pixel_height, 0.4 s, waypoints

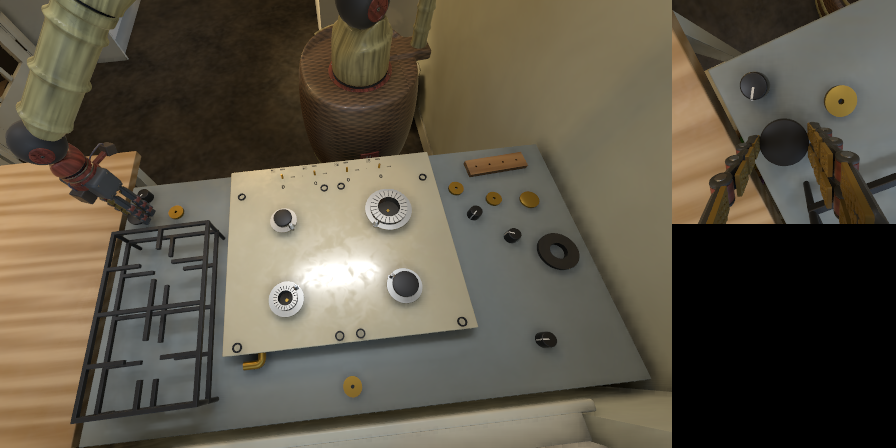R -561 696 371, 0 100 0, 97 0 -25, 55. Base. Camera 747, -3 91 42, 100 4 0

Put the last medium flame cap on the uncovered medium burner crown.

R129205145500500500490 B500500500
